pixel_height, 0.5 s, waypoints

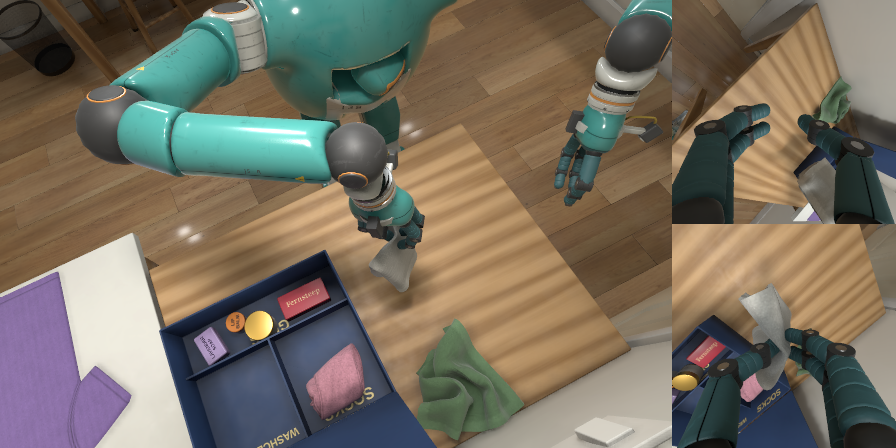R 38 626 235, 23 97 -6, 95 -24 -20, 3, tips 0 -12 145, 12 9 146, -12 9 147. L 335 656 321, -11 88 -47, -25 -48 -84, 30, tips 0 24 145, 12 -23 146, -12 -23 147. Base. Camera 852, -9 92 38, 100 9 0

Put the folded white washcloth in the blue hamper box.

R358256229497522491497t500513494i500491496m500489495 L541213181497526491489t500493498i500506499m500506499 B500500500
